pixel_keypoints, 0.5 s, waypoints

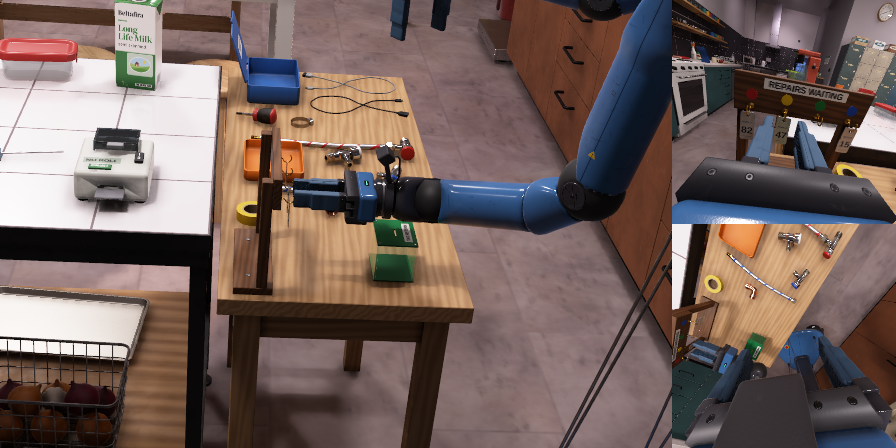R 147 -349 1985, -9 87 48, 73 -27 63, 94. L -59 -51 1854, -99 -5 -9, -5 -48 87, 31. Camera 1006, 9 -87 -48

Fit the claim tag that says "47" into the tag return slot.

R590122500 L525459500454443499454462501
